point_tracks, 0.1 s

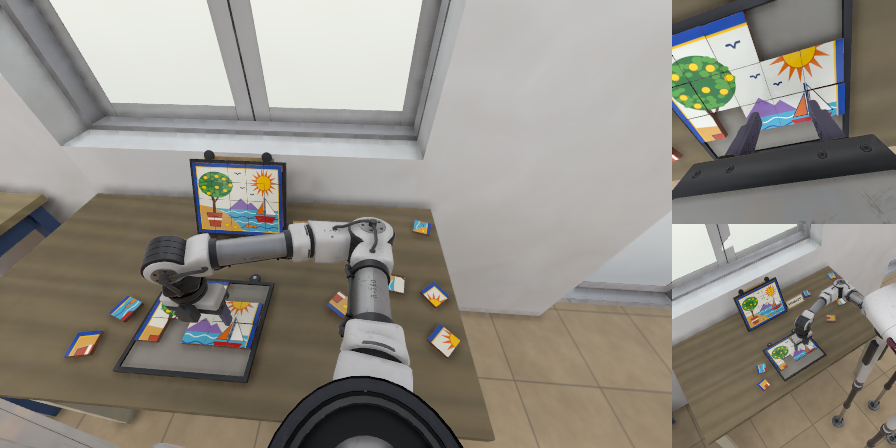R -287 217 592, -1 70 71, 100 7 -6, 66. Base. Camera 634, 0 -70 -71
0: (190.4, 290.3, 0.506)
1: (192.8, 315.3, 0.594)
2: (228.8, 318.8, 0.589)
base: (0.000, 0.000, 0.000)

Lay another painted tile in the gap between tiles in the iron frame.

0: (221.0, 282.7, 0.516)
1: (219.0, 308.1, 0.605)
2: (254.4, 312.1, 0.599)
